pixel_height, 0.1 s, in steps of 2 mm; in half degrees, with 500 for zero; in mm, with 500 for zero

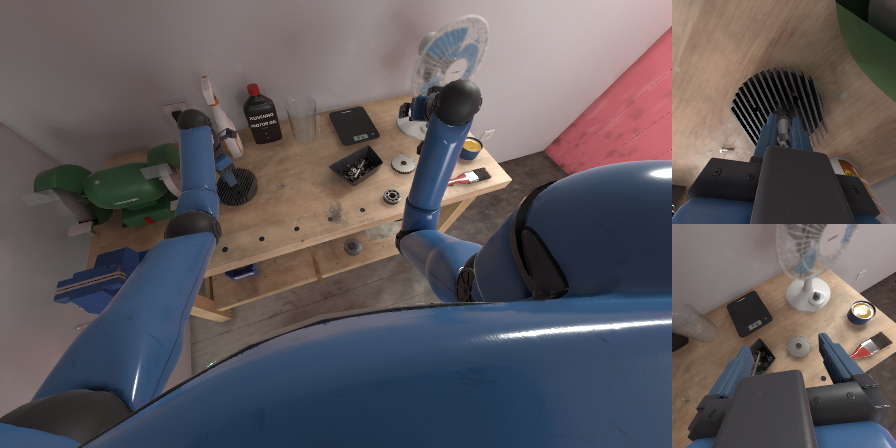R 230 407 562, 6 64 76, 100 0 -8, 94. L -370 637 524, 0 100 -1, -77 1 64, 21. Camera 1585, 0 88 48, 100 0 0

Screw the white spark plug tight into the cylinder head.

R420113589 L228179475500444501500
